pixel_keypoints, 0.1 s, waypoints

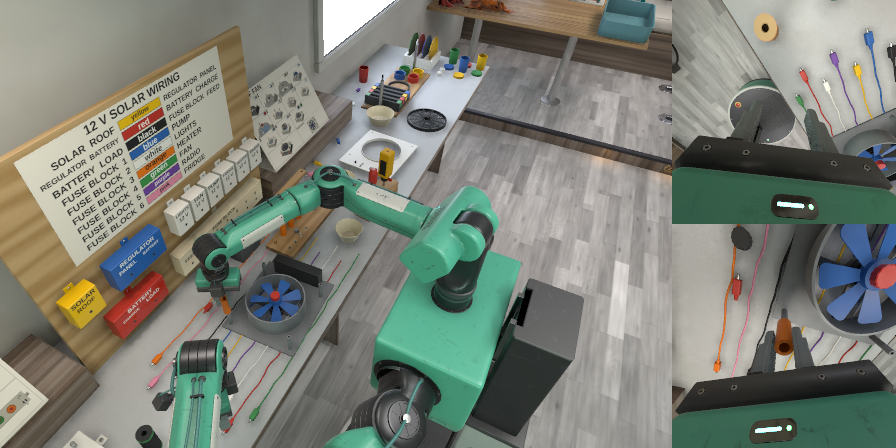R -313 217 1265, -1 71 70, 100 -3 4, 21. L -242 393 954, -1 72 70, -37 -65 66, 56. Base. Camera 1160, 1 -71 -70

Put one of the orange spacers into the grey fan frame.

R383587524385626522396625522 L375735500382752500389801500 B500501500
